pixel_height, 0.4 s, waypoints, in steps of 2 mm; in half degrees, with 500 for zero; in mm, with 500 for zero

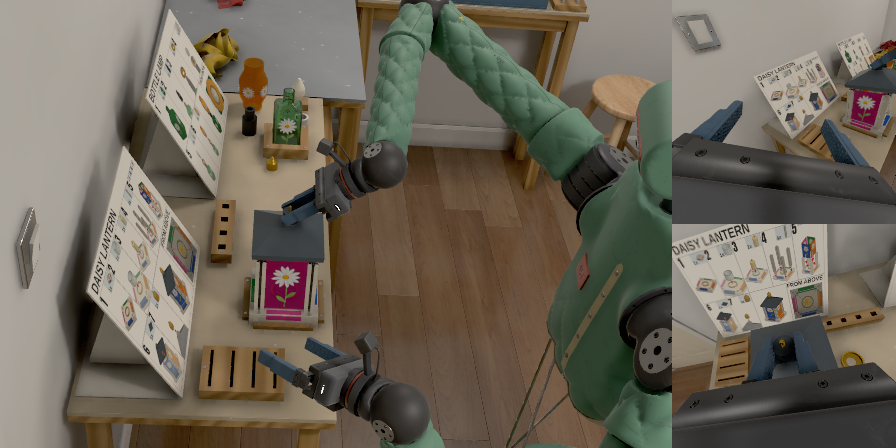R 8 1119 1408, -80 60 -2, -3 0 100, 27. L 24 1077 1010, -77 11 62, 60 43 67, 110. Camera 2115, 6 63 78, 100 -9 0

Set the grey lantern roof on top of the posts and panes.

R288214495500500500473 L289350519500500500500
